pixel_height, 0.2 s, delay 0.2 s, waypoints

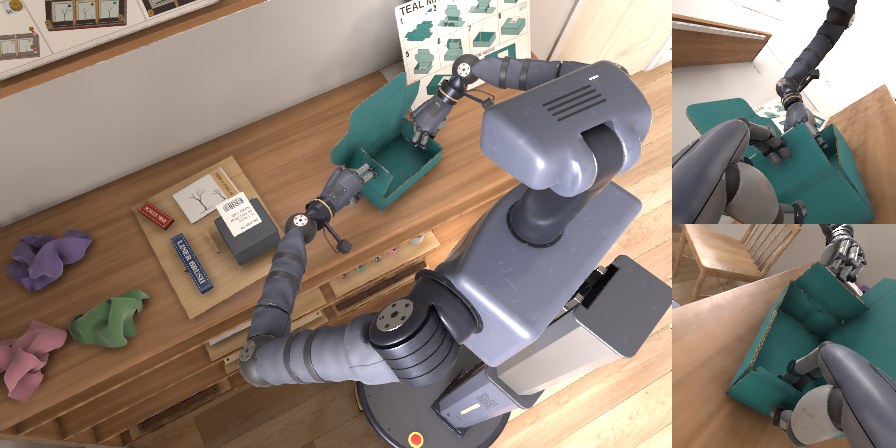R 226 1131 800, -6 100 -4, -76 -8 -64, 3, tips 14 37 123, 24 55 125, 5 56 124, -10 43 56, -22 42 51. L 58 1074 636, 46 71 54, -47 71 -53, 48, tips 15 -15 124, 24 -79 125, 6 -78 126, -10 -40 66, -21 -39 59. Base. Camera 1171, -1 90 44, 100 1 0

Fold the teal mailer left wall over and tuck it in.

R424145029498500499497t504524490i497487495m500488494r501499501l501500500 L370181079500500500501t500499500i500500500m500499499r500500500l500500498 B500500500
